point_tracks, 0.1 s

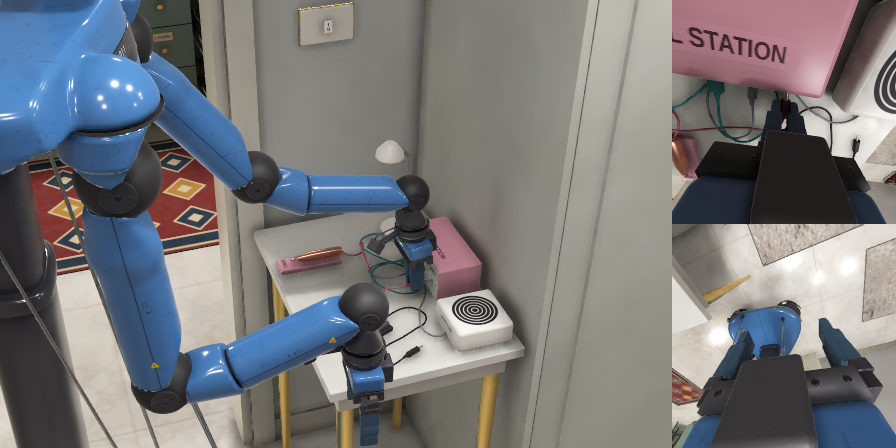R 43 309 1604, 0 82 57, 18 56 -81, 94. L 166 120 2075, 9 80 59, 31 54 -78, 11. Base. Camera 2037, 0 -82 -57
0: (362.2, 358.3, 1.536)
1: (354.4, 389.2, 1.650)
2: (368.4, 439.4, 1.558)
10: (411.7, 234.6, 2.004)
11: (416.8, 284.6, 2.063)
12: (411.1, 275.8, 2.087)
base: (0.000, 0.000, 0.000)

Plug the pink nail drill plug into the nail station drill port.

0: (362.0, 358.4, 1.536)
1: (354.3, 389.3, 1.650)
2: (368.3, 439.5, 1.558)
10: (414.2, 234.1, 2.005)
11: (418.2, 282.4, 2.067)
12: (414.6, 276.8, 2.083)
